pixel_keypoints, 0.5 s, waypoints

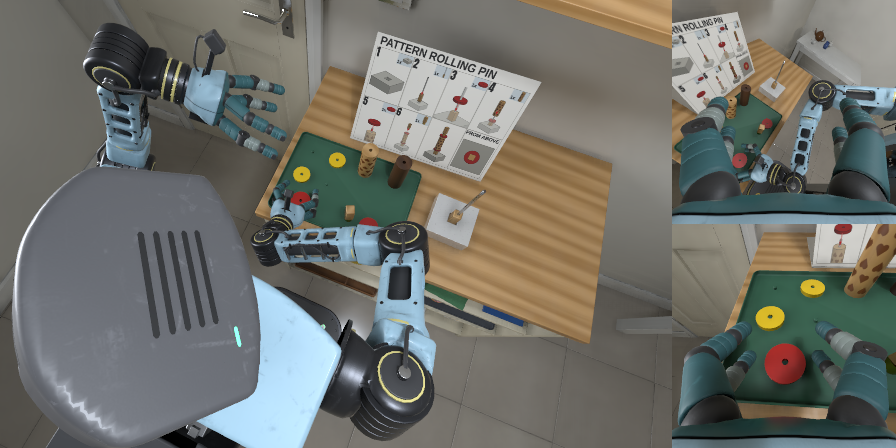R -99 -84 914, 24 -62 75, 95 30 -5, 65, tips 19 -41 131, 19 41 131, -19 41 131, -19 -41 131. L -103 -173 546, 87 22 43, 12 77 -63, 112, tips 19 66 131, 19 -66 131, -19 -66 131, -19 66 131. Base. Camera 894, 4 -32 -95

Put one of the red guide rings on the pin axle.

R449496523448450521479465521t500500500i500500500m500500500r500500500 L361299500437379500437311500 B500500500
